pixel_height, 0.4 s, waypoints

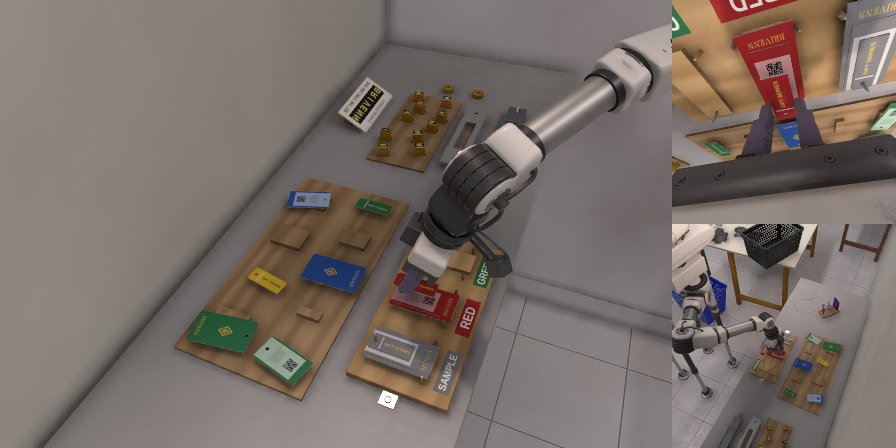R 78 631 539, -30 94 15, -43 0 -90, 25. Camera 689, -4 69 72, 100 5 0

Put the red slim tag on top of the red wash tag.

R410283041500500499497
